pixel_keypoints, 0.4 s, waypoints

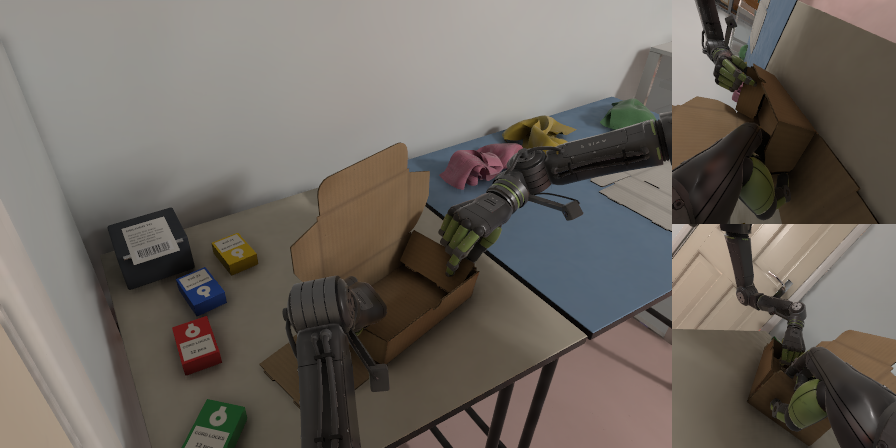R 201 75 861, -44 87 24, -61 -9 -79, 12, tips 16 29 123, 16 67 125, 7 44 68, -10 41 62, -22 40 57. L 17 171 802, -28 53 80, -75 39 -53, 0, tips 11 -33 109, 20 -46 105, 6 -46 63, -10 -43 55, -22 -42 51. Base. Camera 616, -3 -81 -59

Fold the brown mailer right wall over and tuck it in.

R649477478620568496614571508t499504499i500496499m500500502r500500500l500500500 L536619505506670505516661504t509477485i503511491m500501500r500500500l501501501 B500500500
